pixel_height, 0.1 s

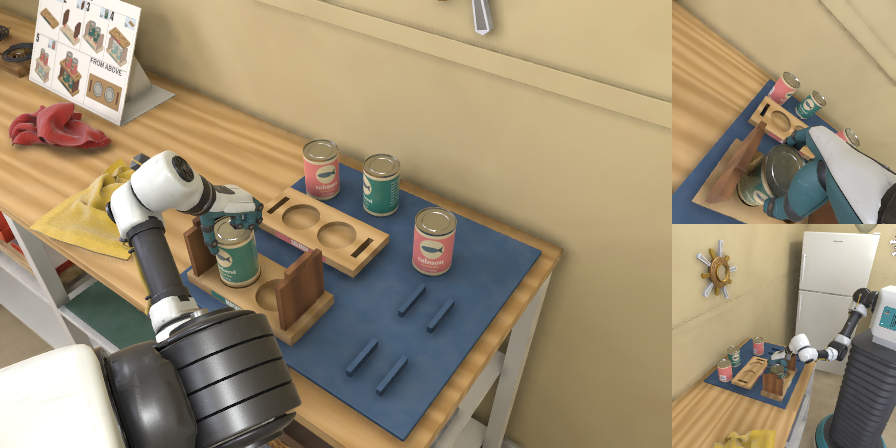R -209 761 808, 1 100 0, 67 0 74, 68, tips 15 6 125, 24 88 126, 6 89 125, -10 43 56, -22 41 51. Base. Camera 894, -2 68 74, 100 3 0

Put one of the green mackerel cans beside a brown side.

R232237126500500500485t502534495i498483499m500484497r500500500l500500500 B500500500
